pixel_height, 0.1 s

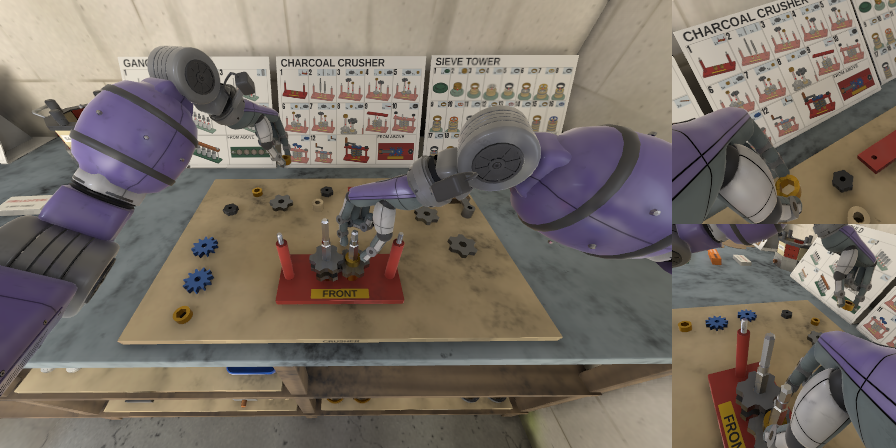R 31 297 246, -25 94 -25, -71 -1 70, 17, tips 15 25 124, 15 68 126, 7 44 65, -10 42 58. L -115 268 477, 34 94 -6, -19 1 -98, 11, tips 15 -29 124, 15 -65 125, 7 -45 63, -10 -43 56. Base. Head 0 45. Camera 407, 0 71 71, 100 0 0

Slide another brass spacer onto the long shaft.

R358224154500502500515t500488500i500512500m500500506r500499505 L288162152499514500489t500489498i501510498m500500500r500500500 B500500500
